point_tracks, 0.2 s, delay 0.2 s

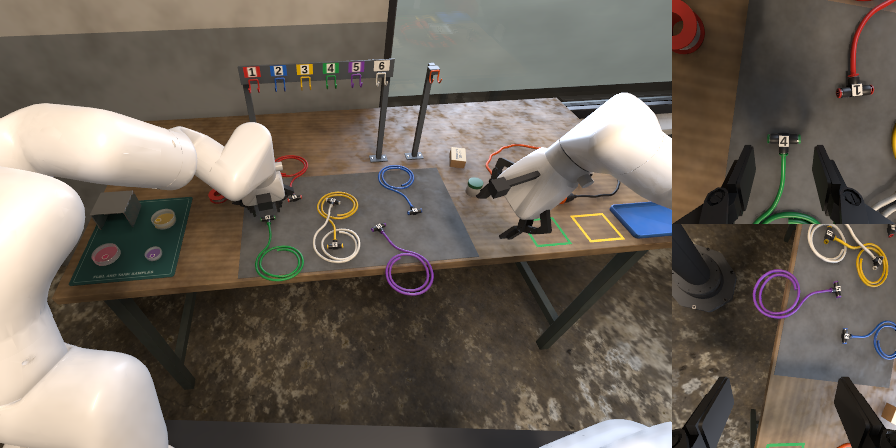R 323 -21 723, -42 53 73, -29 -85 44, 89. L -180 -46 914, -8 42 90, 96 -20 18, 54. Camera 704, 0 -68 -73
0: (546.3, 175.3, 0.634)
1: (508.8, 235.9, 0.699)
2: (482.5, 190.7, 0.747)
10: (259.2, 180.0, 0.806)
11: (278.7, 202.1, 0.921)
12: (249.8, 207.7, 0.907)

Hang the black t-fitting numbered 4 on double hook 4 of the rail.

0: (546.1, 175.2, 0.635)
1: (508.7, 235.8, 0.699)
2: (482.4, 190.6, 0.747)
10: (261.1, 188.5, 0.839)
11: (279.6, 208.9, 0.954)
12: (251.7, 214.3, 0.941)
